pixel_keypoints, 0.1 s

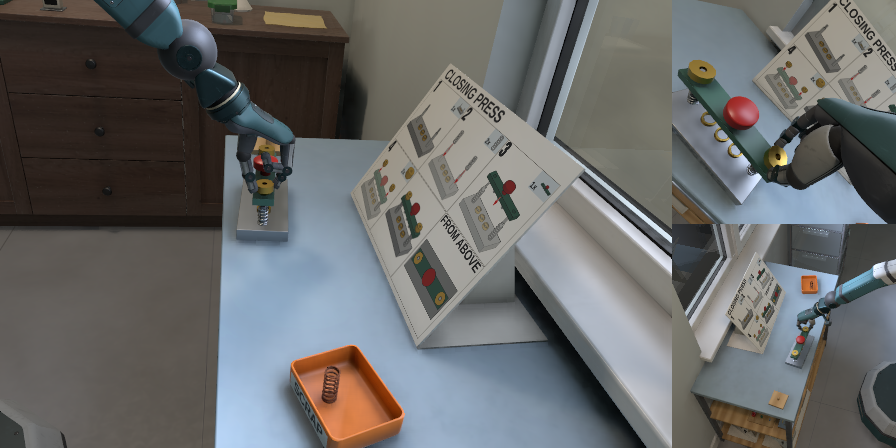R -111 -66 871, -10 85 51, 95 -6 29, 12, tips 10 27 125, 20 64 125, 6 44 70. Camera 502, 10 -85 -51

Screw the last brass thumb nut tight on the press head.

R432328500423437502435436498t509512497i498489497m500500500
